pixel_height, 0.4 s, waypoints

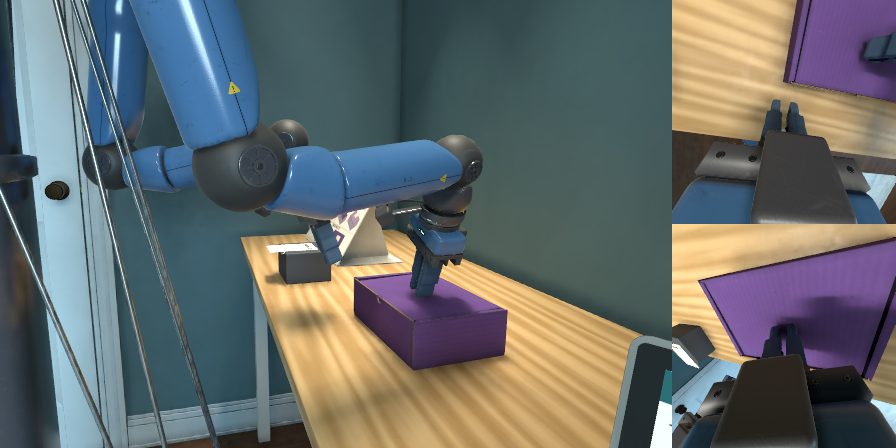R 143 222 732, -12 93 36, 30 38 -88, 11. L -8 192 824, 35 94 3, 32 -9 -94, 12. Base. Camera 309, 0 16 99, 100 0 0

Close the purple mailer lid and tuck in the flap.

R432275108495488492501 L331255116500500500500 B500500500
